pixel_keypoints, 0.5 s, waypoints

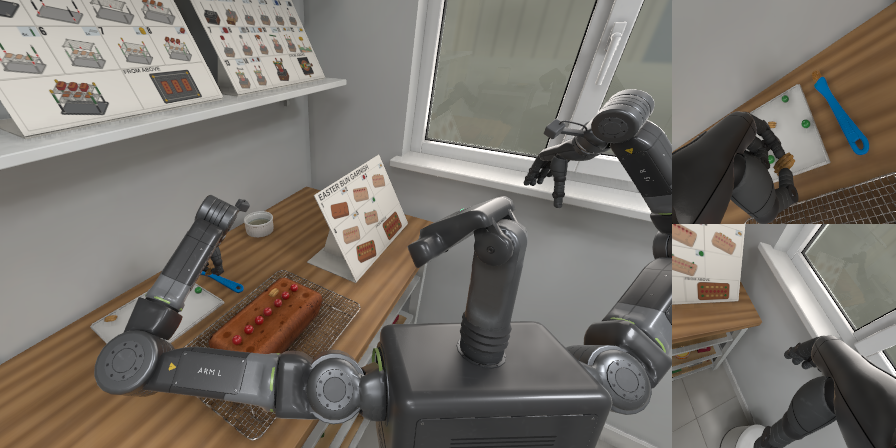R 488 -78 760, 0 85 52, -2 -52 85, 96, tips 15 -12 123, 21 106 124, 4 106 125, -13 107 122, -28 104 102. L -325 131 837, 9 87 48, 91 13 -40, 5, tips 17 -33 106, 18 -61 108, 6 -45 63, -10 -43 55, -22 -42 51. Base. Camera 679, 0 -86 -52

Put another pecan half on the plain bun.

R723375500t500500500 L400525460415590450411587452t501496498i501503499m500500500r500500500l501500500 B500500500
